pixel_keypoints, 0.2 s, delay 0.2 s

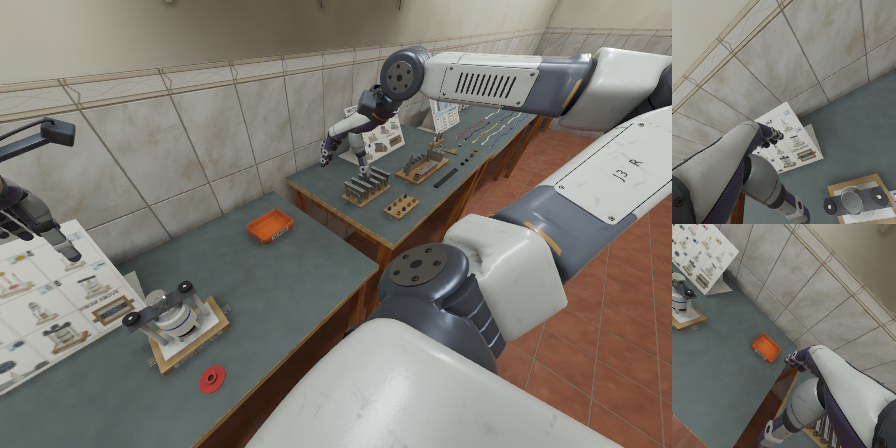R 20 -133 531, 0 74 68, -84 -37 40, 96, tips 15 -12 123, 21 106 124, 4 106 125, -13 107 122, -28 104 102. L -463 27 375, 0 74 67, 84 37 -40, 96, tips 15 12 123, 21 -106 124, 4 -106 125, -13 -107 122, -28 -104 102. Base. Head -57 43. Camera 640, 0 -74 -68

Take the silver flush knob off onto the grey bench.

R509335499529425499487406499 L149429498236544499212503499 B500500442
